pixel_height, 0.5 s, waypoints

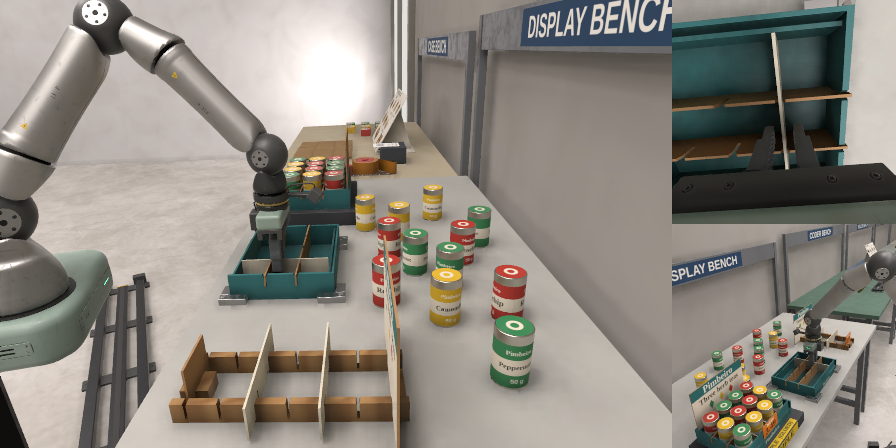R -137 401 825, 0 100 0, -4 0 -100, 22. Base. Camera 449, -2 36 93, 100 5 0

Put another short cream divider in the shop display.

R277256061500500500500 B500500500
